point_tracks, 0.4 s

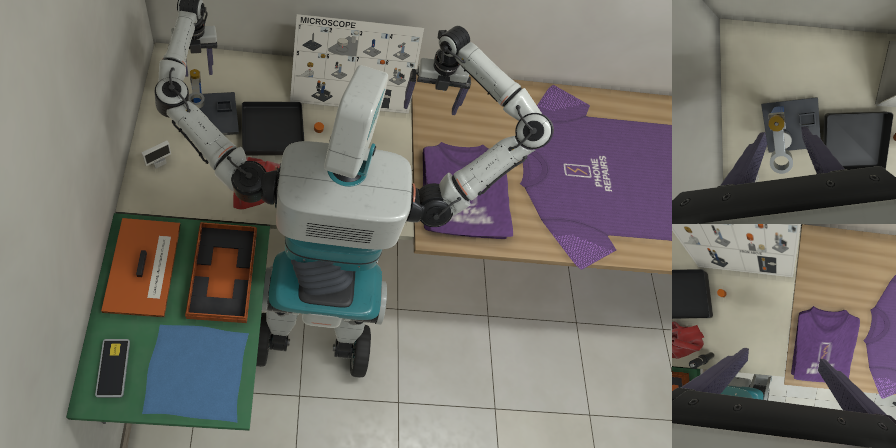R 270 -336 1839, -10 47 88, 99 12 5, 128. L -436 -486 2035, -10 48 87, 98 -11 18, 64. Base. Camera 1789, 10 -47 -88
0: (439.9, 77.3, 1.733)
1: (404.0, 101.9, 1.835)
2: (454.9, 108.8, 1.842)
10: (194.0, 42.0, 1.931)
11: (210.8, 68.6, 2.043)
12: (183.7, 70.5, 2.028)
base: (0.000, 0.000, 0.000)

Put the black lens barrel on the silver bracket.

0: (439.9, 77.3, 1.733)
1: (404.0, 101.9, 1.834)
2: (454.9, 108.8, 1.842)
10: (214.2, 60.7, 1.908)
11: (230.5, 89.4, 2.014)
12: (203.2, 91.2, 2.000)
